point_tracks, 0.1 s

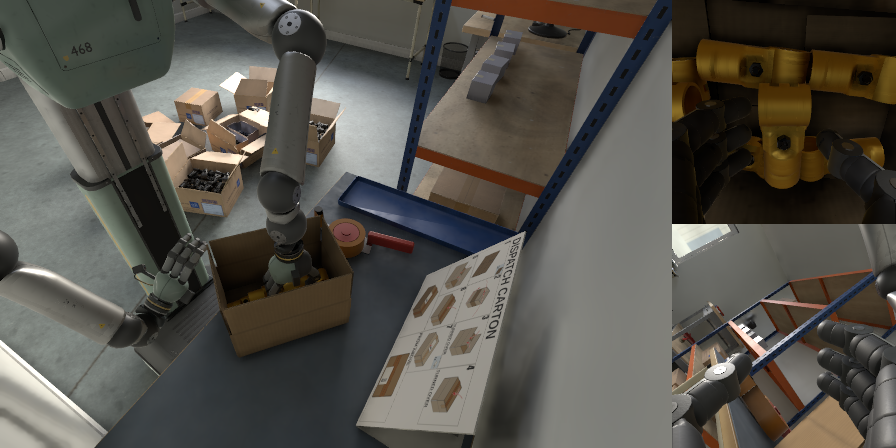R -345 55 877, 50 -84 20, 15 -14 -98, 50, tips 0 -34 145, 23 33 146, 0 33 147, -23 33 147. L -101 161 834, -3 69 72, 94 -22 25, 49, tips 0 34 145, 23 -33 147, 0 -33 147, -23 -33 147. Base. Camera 776, 4 -69 -72
0: (168.2, 287.3, 0.853)
1: (199.9, 246.2, 0.911)
2: (193.3, 243.8, 0.843)
3: (0.000, -0.034, 0.145)
4: (0.023, 0.033, 0.146)
5: (0.000, 0.033, 0.147)
6: (-0.023, 0.033, 0.147)
10: (289.2, 259.8, 0.747)
11: (306.4, 286.9, 0.843)
12: (277.9, 294.8, 0.825)
13: (0.000, 0.034, 0.145)
14: (0.023, -0.033, 0.147)
15: (0.000, -0.033, 0.147)
16: (-0.023, -0.033, 0.147)
base: (0.000, 0.000, 0.000)

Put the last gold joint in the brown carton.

0: (168.1, 287.3, 0.853)
1: (199.9, 246.1, 0.912)
2: (193.2, 243.8, 0.843)
3: (0.000, -0.035, 0.145)
4: (0.023, 0.034, 0.146)
5: (0.000, 0.034, 0.147)
6: (-0.023, 0.033, 0.146)
10: (288.1, 249.0, 0.721)
11: (306.1, 278.3, 0.816)
12: (276.4, 286.4, 0.798)
13: (0.000, 0.035, 0.145)
16: (-0.023, -0.032, 0.147)
